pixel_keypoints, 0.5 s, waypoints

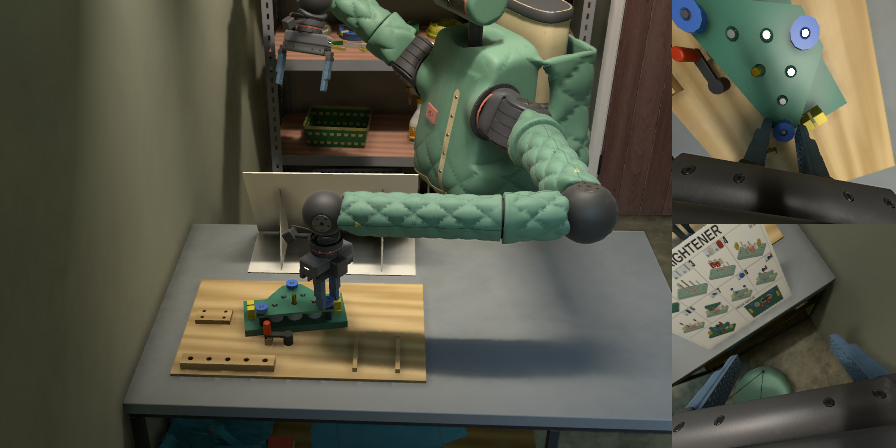R -85 -347 2091, -16 98 14, -91 -20 35, 110. L -17 154 1764, 2 85 53, 67 -41 62, 30. Base. Camera 1140, -2 -85 -53

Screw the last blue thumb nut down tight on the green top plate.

R472215500 L490538500487599502496619497 B500500500
